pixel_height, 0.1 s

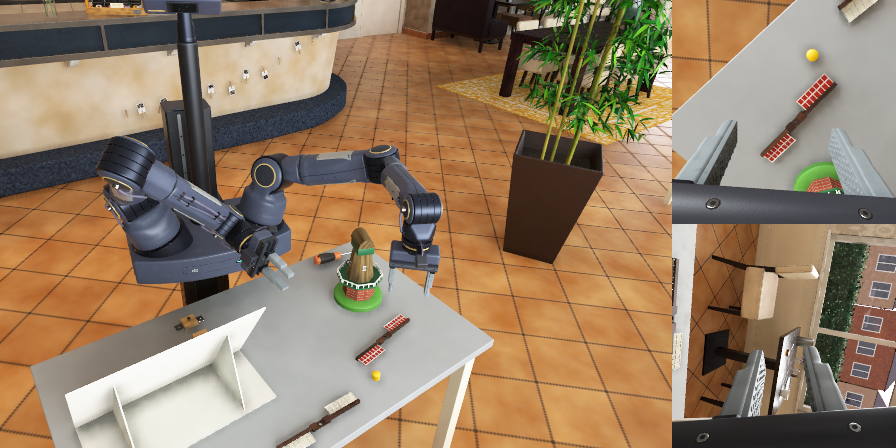R -82 723 922, 71 28 -64, 33 -94 -4, 30. L 215 741 928, 0 100 0, -99 0 13, 73. Base. Camera 1018, 3 52 85, 100 -5 0

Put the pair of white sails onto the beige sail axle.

R284278295 L407290273499502502500 B500500500
